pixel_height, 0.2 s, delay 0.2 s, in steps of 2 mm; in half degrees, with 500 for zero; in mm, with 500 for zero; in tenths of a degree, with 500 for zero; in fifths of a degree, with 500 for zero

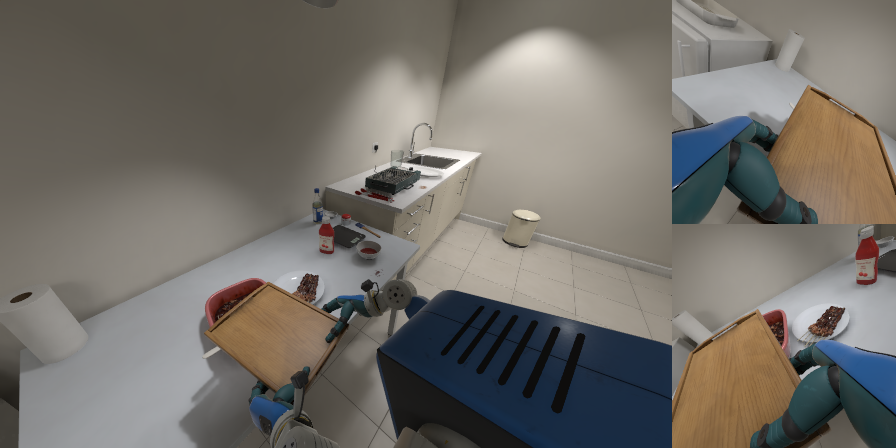R -31 538 413, -73 47 -49, -35 35 87, 84, tips 15 -2 125, 21 97 125, 4 96 125. L -113 539 285, 13 47 87, 94 -35 5, 83, tips 15 3 124, 20 -96 125, 4 -93 125. Base. Head -46 29. Camera 1494, 0 48 88, 100 0 0

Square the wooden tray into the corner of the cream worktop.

R323326478501499501489t500506501i500495501m500497500 L284375478500501501499t500500500i501503500m500500500 B519384498
